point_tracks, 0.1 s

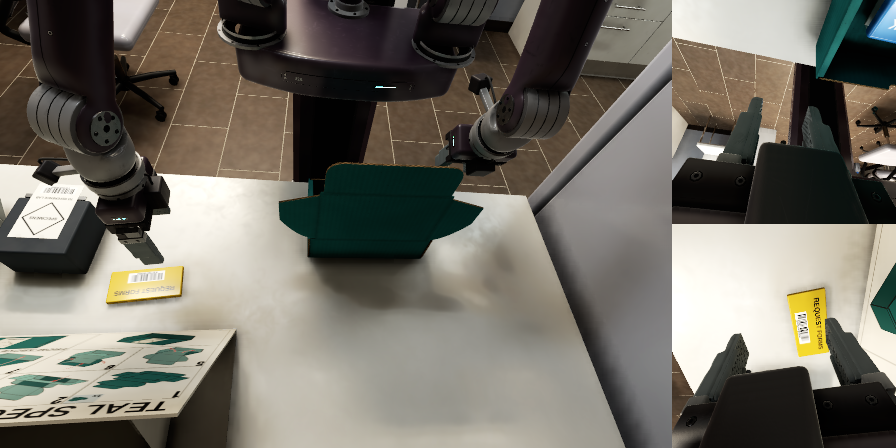R -286 13 552, -7 55 83, 14 83 -54, 82. L 221 -114 652, -9 11 99, -100 -4 -9, 44. Base. Camera 607, 10 -55 -83
0: (121.1, 181.9, 0.453)
1: (158.8, 205.2, 0.580)
2: (150.2, 259.6, 0.525)
10: (486.6, 139.5, 0.534)
11: (436.6, 161.0, 0.650)
12: (469.7, 162.9, 0.655)
base: (0.000, 0.000, 0.000)

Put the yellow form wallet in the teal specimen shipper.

0: (77.0, 202.0, 0.431)
1: (122.8, 222.2, 0.558)
2: (111.0, 280.8, 0.503)
10: (486.4, 139.4, 0.534)
11: (436.5, 160.9, 0.650)
12: (469.6, 162.8, 0.655)
